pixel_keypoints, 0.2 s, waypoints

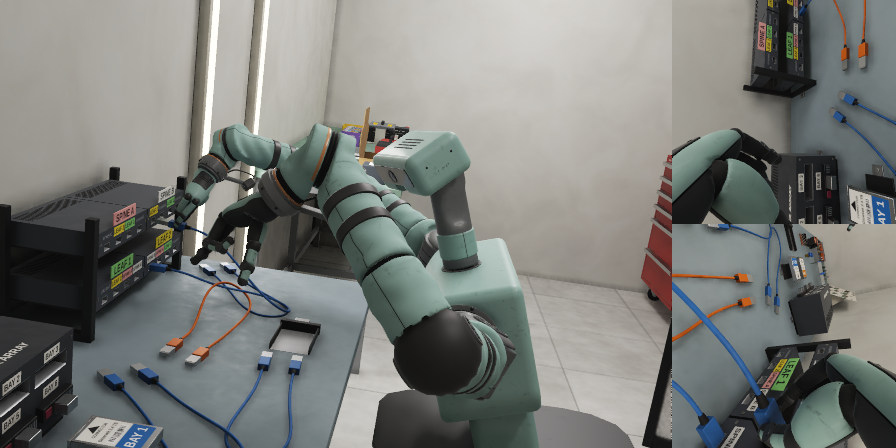R -322 -4 1532, -57 78 26, -14 22 -97, 6, tips 14 26 104, 14 52 105, 5 38 53. L -153 57 975, -43 89 -16, 73 24 -64, 60, tips 13 10 103, 13 -88 104, 5 -37 63. Base. Camera 561, 11 -97 -23

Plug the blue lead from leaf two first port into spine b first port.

R372426499343494497339497501t502517494i502485494m500500500 L423443500401575502365552499t500500500i500499500m500500500 B500500500
